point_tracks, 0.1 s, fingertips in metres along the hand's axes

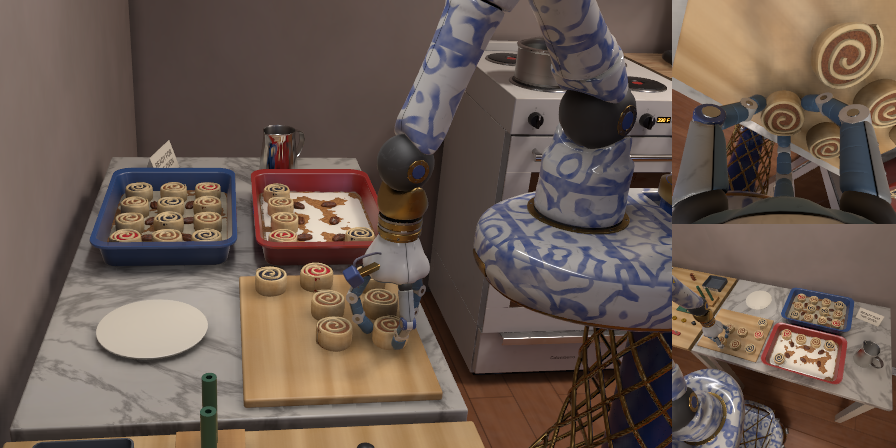R 77 149 1119, -5 91 42, -28 -41 87, 46, tips 0 -31 146, 27 15 146, -27 16 146. Base. Camera 631, 5 -91 -41
0: (396.1, 252.0, 1.069)
1: (397.3, 339.4, 1.091)
2: (381.5, 314.9, 1.148)
3 thumb: (0.000, -0.031, 0.146)
4 index: (0.027, 0.015, 0.146)
5 middle: (-0.027, 0.016, 0.146)
base: (0.000, 0.000, 0.000)

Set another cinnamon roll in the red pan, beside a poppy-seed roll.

0: (396.2, 250.9, 1.069)
1: (396.5, 337.1, 1.093)
2: (382.3, 315.1, 1.144)
3 thumb: (0.000, -0.029, 0.146)
4 index: (0.024, 0.014, 0.146)
5 middle: (-0.024, 0.013, 0.146)
